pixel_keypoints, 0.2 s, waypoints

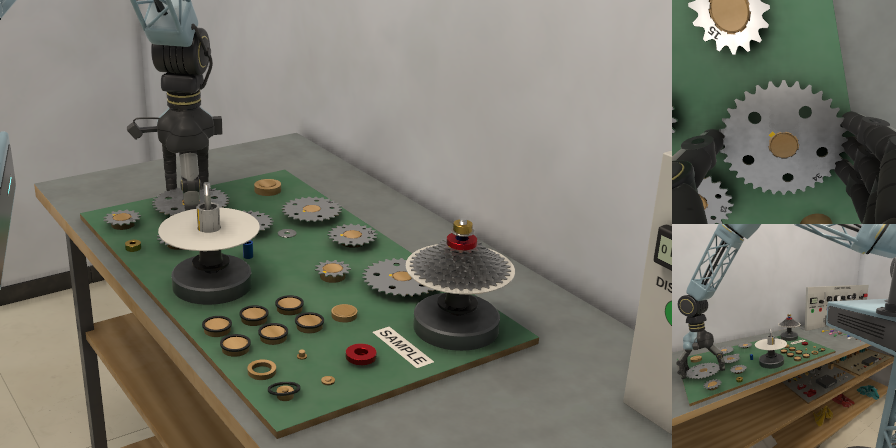R -271 -51 1778, -1 90 44, -20 -43 88, 134, tips 0 -79 176, 30 71 178, 0 78 179, -30 72 178. Camera 740, 1 -91 -42

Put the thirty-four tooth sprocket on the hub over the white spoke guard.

R350361498357476502351431495t500505501i500496501m500499500r500496501
